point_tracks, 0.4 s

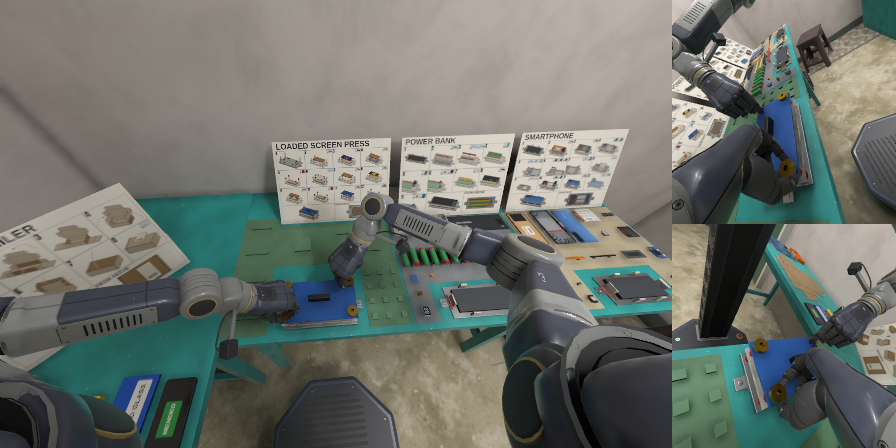R 33 163 643, 0 66 75, -70 54 -47, 7, tips 5 31 123, 17 62 124, 6 44 65, -10 41 58, -22 41 53. L -132 237 578, 1 65 76, -93 29 -24, 9, tips 18 -30 124, 15 -65 125, 7 -44 65, -10 -41 58, -21 -41 53. Base. Camera 666, 0 -65 -76
0: (348.5, 257.0, 0.552)
1: (349.5, 276.6, 0.649)
2: (343.3, 282.7, 0.636)
3: (0.005, 0.031, 0.123)
4: (0.017, 0.062, 0.124)
5: (0.006, 0.044, 0.065)
6: (-0.010, 0.041, 0.058)
7: (-0.022, 0.041, 0.053)
10: (273.8, 295.9, 0.487)
11: (278.1, 316.9, 0.575)
12: (289.3, 312.6, 0.582)
13: (0.018, -0.030, 0.124)
14: (0.015, -0.065, 0.125)
15: (0.007, -0.044, 0.065)
16: (-0.010, -0.041, 0.058)
17: (-0.021, -0.041, 0.053)
base: (0.000, 0.000, 0.000)

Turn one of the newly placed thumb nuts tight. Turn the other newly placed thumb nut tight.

0: (349.1, 257.3, 0.553)
1: (350.4, 278.9, 0.645)
2: (343.9, 280.9, 0.641)
3: (0.016, 0.049, 0.118)
4: (0.018, 0.045, 0.119)
5: (0.006, 0.045, 0.063)
6: (-0.010, 0.042, 0.056)
7: (-0.022, 0.041, 0.052)
10: (274.0, 296.2, 0.488)
11: (279.8, 314.7, 0.579)
12: (287.4, 315.4, 0.578)
13: (0.014, -0.049, 0.118)
14: (0.019, -0.044, 0.117)
15: (0.007, -0.045, 0.062)
16: (-0.011, -0.042, 0.057)
17: (-0.021, -0.042, 0.051)
